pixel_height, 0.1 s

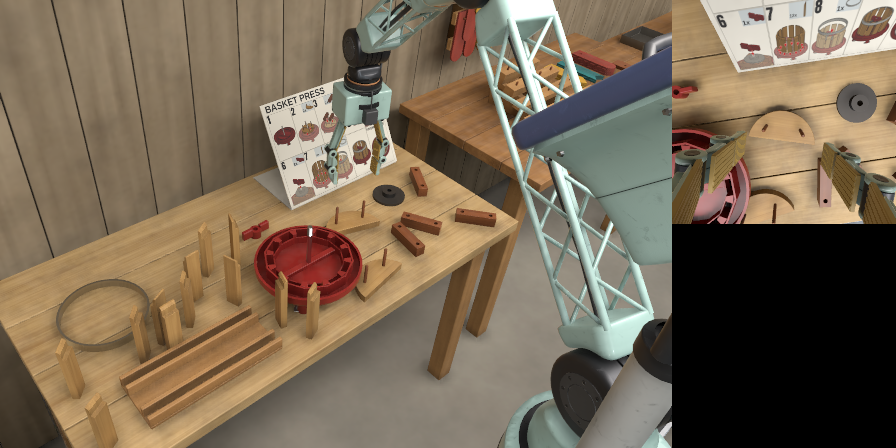R 103 907 1294, 0 100 0, 91 0 41, 106. Base. Camera 1096, 4 64 76, 100 -6 0

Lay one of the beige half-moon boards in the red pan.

R353176167
